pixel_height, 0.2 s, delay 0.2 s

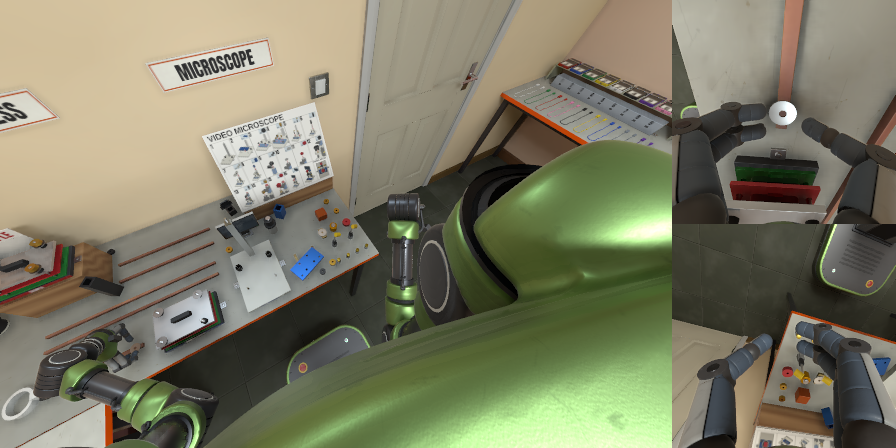R 218 692 392, 0 100 0, -63 0 -78, 26, tips 0 -22 145, 12 21 147, -12 21 146. L -680 857 39, 0 100 0, -49 0 87, 34, tips 0 26 130, 12 -25 131, -12 -25 131. Base. Camera 879, 0 85 52, 100 0 0

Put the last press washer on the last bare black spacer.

R396231187t500500500i500501499m500500500 L134347011500500500501t500500500i500500500m500500500 B500500500
